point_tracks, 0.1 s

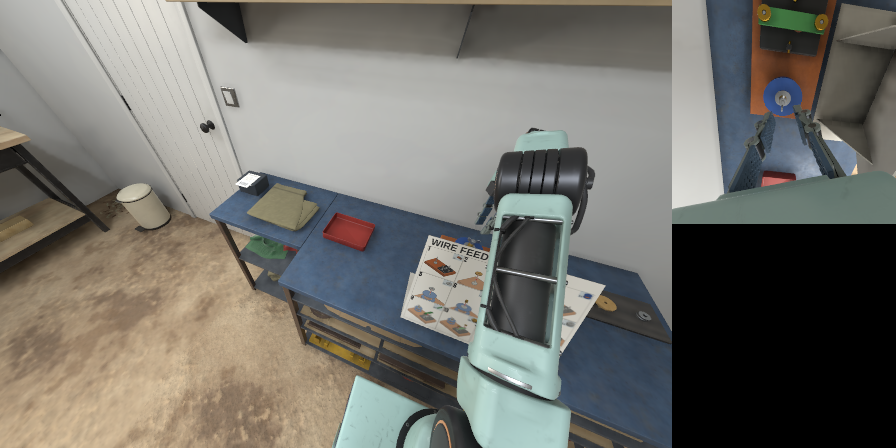R 499 0 754, 0 70 71, -2 71 -70, 34. Base. Camera 1543, 0 -70 -71
0: (502.2, 194.8, 0.669)
1: (479.6, 217.5, 0.773)
2: (486.9, 229.0, 0.735)
base: (0.000, 0.000, 0.000)

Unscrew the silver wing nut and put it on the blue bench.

0: (497.1, 202.1, 0.688)
1: (476.1, 223.1, 0.793)
2: (482.8, 234.6, 0.755)
